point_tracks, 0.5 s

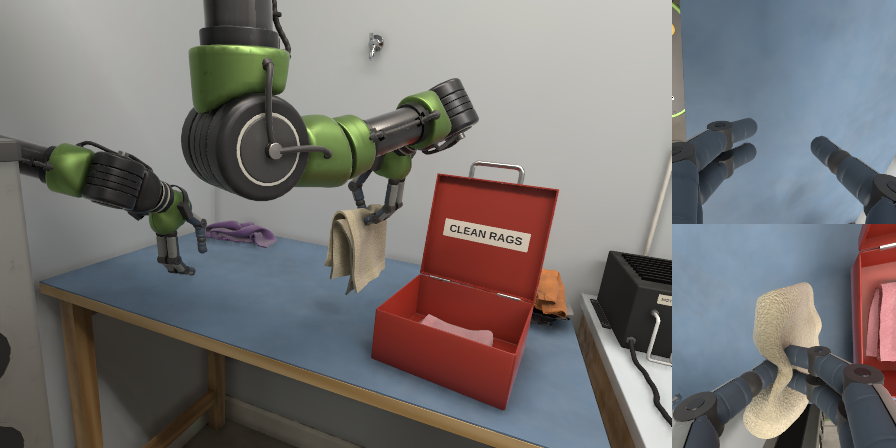R 62 -19 760, -23 83 50, 78 47 -41, 2, tips 0 -12 144, 12 8 145, -12 7 146. L -285 66 811, 16 79 60, 28 -62 74, 44, tips 0 31 145, 12 -30 146, -12 -30 146. Base. Camera 397, 7 -97 -25
0: (387.2, 154.2, 0.700)
1: (363.3, 210.4, 0.765)
2: (372.9, 215.8, 0.756)
3: (0.000, -0.012, 0.144)
4: (0.012, 0.008, 0.145)
5: (-0.012, 0.007, 0.146)
10: (167.8, 207.7, 0.739)
11: (200.7, 245.6, 0.835)
12: (183.4, 267.5, 0.787)
13: (0.000, 0.031, 0.145)
14: (0.012, -0.030, 0.146)
15: (-0.012, -0.030, 0.146)
base: (0.000, 0.000, 0.000)

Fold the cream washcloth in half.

0: (362.6, 177.4, 0.747)
1: (334.6, 227.1, 0.805)
2: (342.5, 232.6, 0.798)
3: (0.000, 0.010, 0.133)
4: (0.012, -0.009, 0.138)
5: (-0.012, -0.012, 0.137)
10: (167.6, 207.7, 0.739)
11: (200.7, 245.6, 0.835)
12: (183.3, 267.5, 0.787)
14: (0.012, -0.031, 0.146)
15: (-0.012, -0.031, 0.146)
